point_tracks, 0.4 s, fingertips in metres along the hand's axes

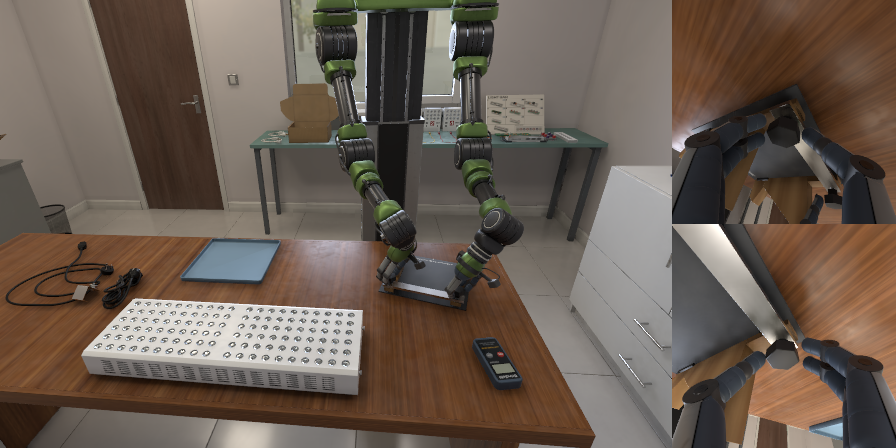R 167 157 1114, -19 76 63, -72 33 -61, 40, tips 0 -29 145, 12 27 146, -12 28 147. L 353 188 1044, -3 68 73, -82 40 -41, 39, tips 0 28 145, 12 -27 146, -12 -28 146. Base. Camera 704, -3 -89 -45
0: (401.4, 246.2, 1.039)
1: (395.6, 270.2, 1.132)
2: (383.4, 278.4, 1.096)
3 thumb: (0.000, -0.029, 0.145)
4 index: (0.012, 0.027, 0.146)
5 middle: (-0.012, 0.028, 0.147)
10: (470.1, 263.2, 0.957)
11: (450.7, 293.4, 1.032)
12: (464.7, 283.7, 1.056)
13 thumb: (0.000, 0.028, 0.145)
14 index: (0.012, -0.027, 0.146)
15 middle: (-0.012, -0.028, 0.146)
base: (0.000, 0.000, 0.000)

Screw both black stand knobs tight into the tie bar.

0: (401.0, 246.4, 1.039)
1: (394.5, 270.8, 1.131)
2: (383.8, 278.0, 1.098)
3 thumb: (0.000, -0.026, 0.145)
4 index: (0.012, 0.023, 0.146)
5 middle: (-0.012, 0.023, 0.147)
10: (469.8, 263.6, 0.957)
11: (451.1, 293.3, 1.034)
12: (463.7, 284.5, 1.055)
13 thumb: (0.000, 0.026, 0.145)
14 index: (0.012, -0.023, 0.146)
15 middle: (-0.012, -0.024, 0.146)
